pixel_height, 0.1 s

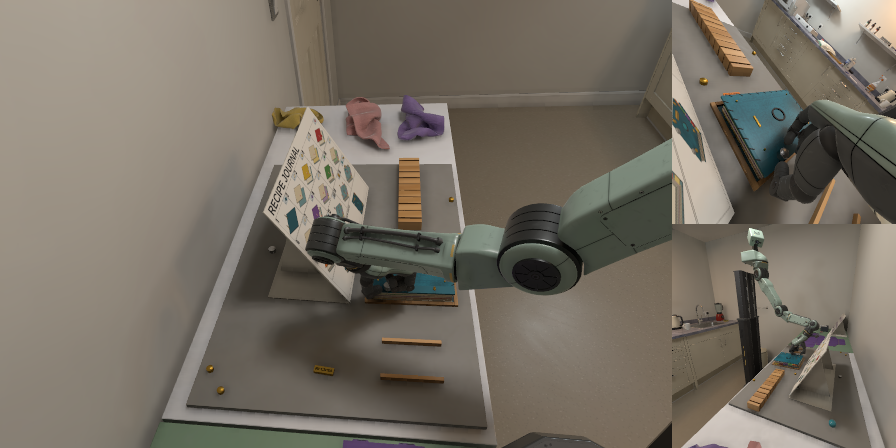R 54 770 629, 3 100 1, 92 -3 39, 18, tips 20 29 129, 24 81 131, 8 52 84, -13 48 76. Base. Camera 817, -6 67 74, 100 8 0

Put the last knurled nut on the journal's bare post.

R388287047500500500498t501502499i499500500m500500504r500500504 B500500500
